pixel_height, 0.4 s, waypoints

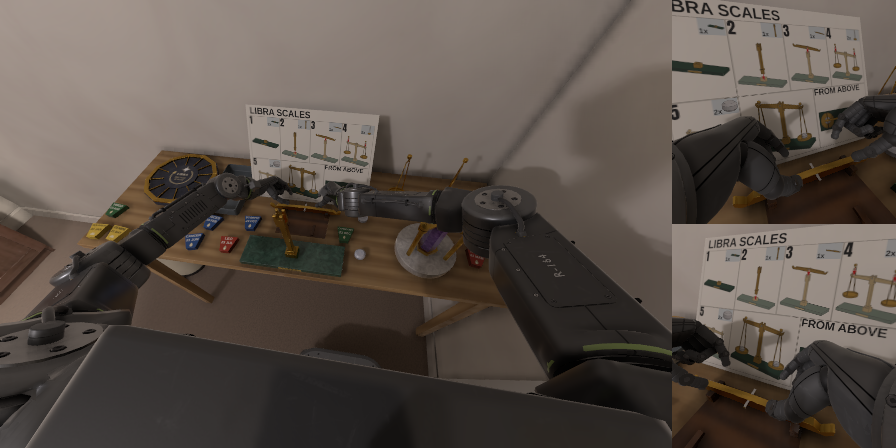R -55 561 477, -64 76 9, 14 0 99, 19, tips 12 18 105, 13 61 105, 6 37 63, -8 34 56, -18 33 50. L -157 559 486, 65 75 -10, -15 0 -99, 17, tips 13 -18 104, 13 -58 105, 5 -37 62, -8 -34 55, -17 -33 50. Base. Head 8 56. Camera 637, 0 83 56, 100 0 0

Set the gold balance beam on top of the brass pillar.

R318199076500500500501t500499500i500500500m500500500r499500500l500500499 L288195075500499503502t500500500i500497501m499500500r500500500l499500500 B500500500 E499500
